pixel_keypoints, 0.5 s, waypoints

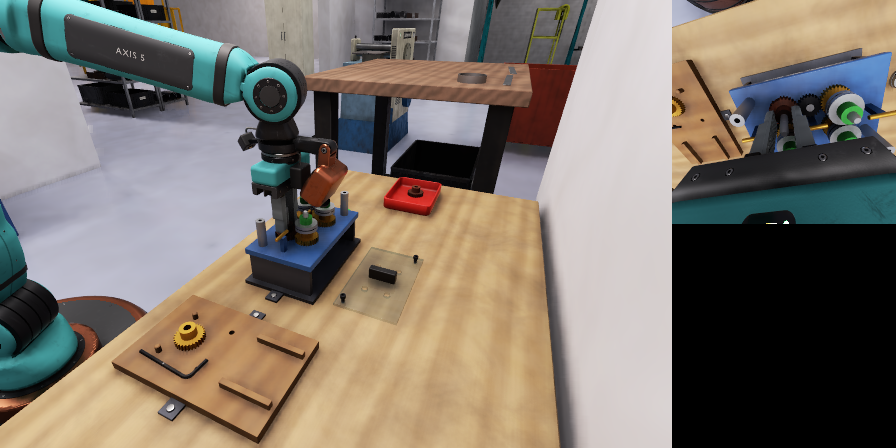R -89 -3 632, 0 87 49, 42 -45 79, 23. Camera 412, 0 -87 -49

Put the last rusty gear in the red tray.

R443347451441458458453446453
